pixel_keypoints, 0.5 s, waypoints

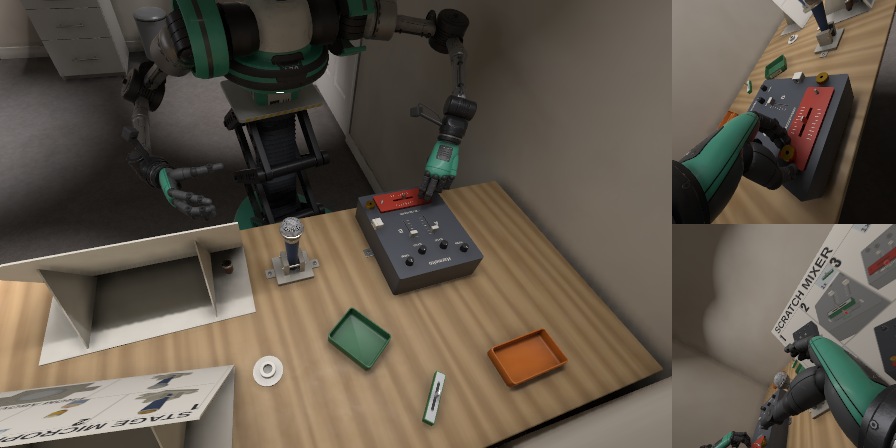R -263 -84 747, 100 -7 -5, 2 76 -65, 96, tips 15 -12 123, 21 106 124, 4 106 125, -13 107 122, -28 104 102. L 246 -93 956, -7 66 75, 34 -69 64, 33, tips 15 -23 124, 24 -71 125, 6 -70 125, -10 -40 66, -22 -39 60. Base. Camera 744, 8 -65 -76

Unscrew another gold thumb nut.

R323446500 L602395501598447490579450512t499500500i500499500m500500500r500500500l500500500 B500500500
